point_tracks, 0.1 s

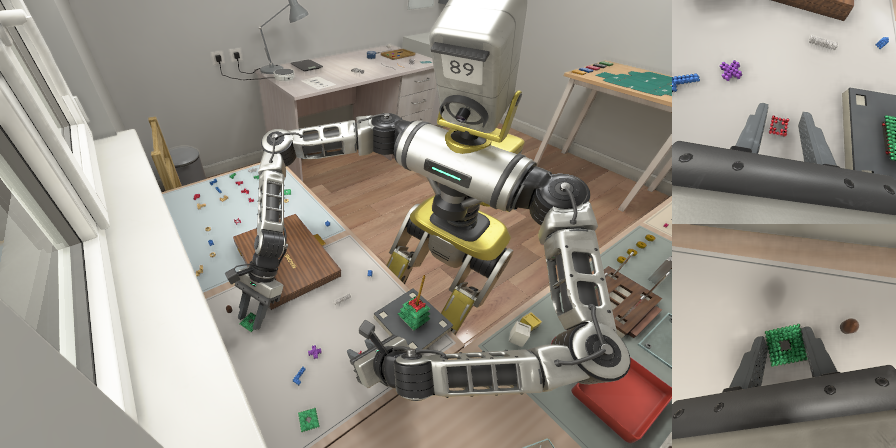R -219 242 851, -29 93 23, -83 -37 42, 42. L 56 284 756, -36 13 92, 86 -34 38, 37. Base. Camera 759, 0 -75 -66
0: (260.2, 276.0, 0.823)
1: (257.8, 324.0, 0.838)
2: (240.3, 312.2, 0.864)
10: (386.4, 362.0, 0.645)
11: (370.3, 342.6, 0.767)
12: (349.1, 354.8, 0.745)
base: (0.000, 0.000, 0.000)

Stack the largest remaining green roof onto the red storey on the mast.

0: (259.8, 274.1, 0.819)
1: (256.4, 321.8, 0.835)
2: (240.7, 311.3, 0.858)
